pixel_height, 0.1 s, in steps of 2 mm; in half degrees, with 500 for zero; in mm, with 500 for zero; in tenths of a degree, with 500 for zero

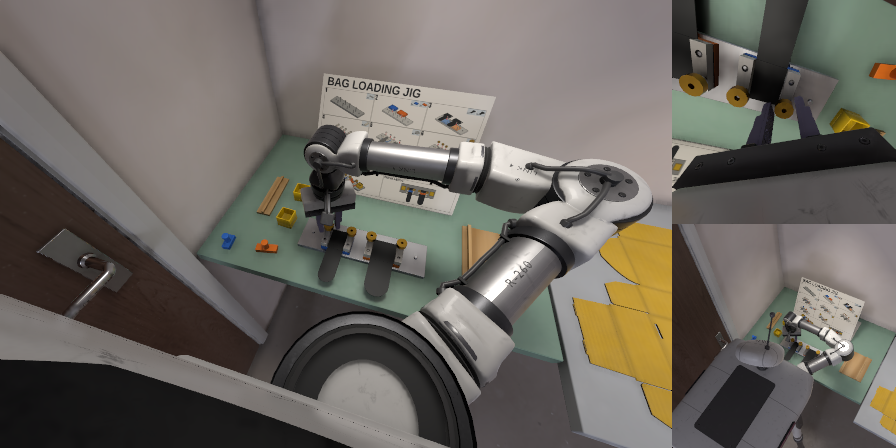R -17 495 361, 0 100 0, -97 -1 -23, 30. Base. Camera 1371, 0 81 59, 100 0 0

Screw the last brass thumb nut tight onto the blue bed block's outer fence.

R328224438500438500500 B500500500
